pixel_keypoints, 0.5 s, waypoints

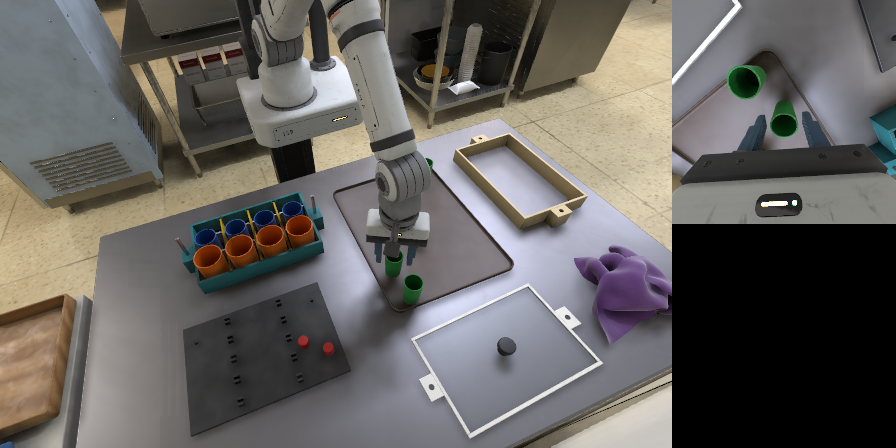R 121 69 705, 7 65 76, -98 -8 16, 51. Base. Camera 649, -7 -64 -76

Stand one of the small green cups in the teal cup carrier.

R561491500567549503547547497 B500500500
